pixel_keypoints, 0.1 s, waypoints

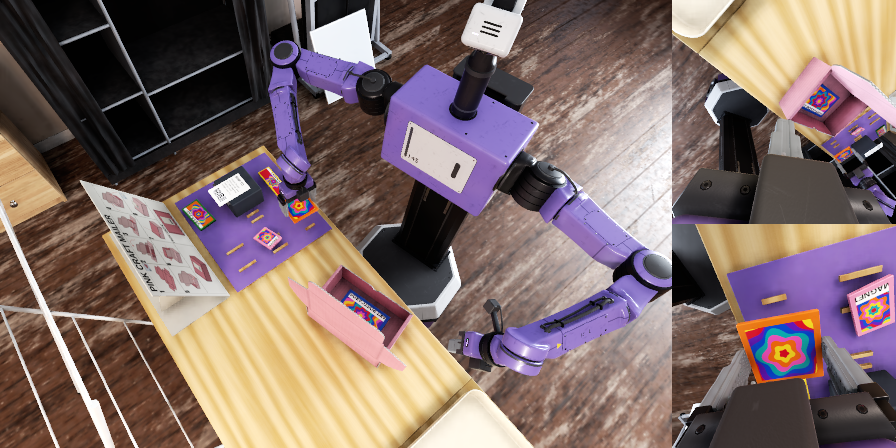R -119 -63 1322, -1 50 87, -82 50 -30, 89. L 278 287 980, -36 23 91, -90 -33 -28, 0. Base. Camera 2000, 2 -50 -87

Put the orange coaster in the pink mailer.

R465435446480459450453482450 L652683500613679500620682500 B500500500
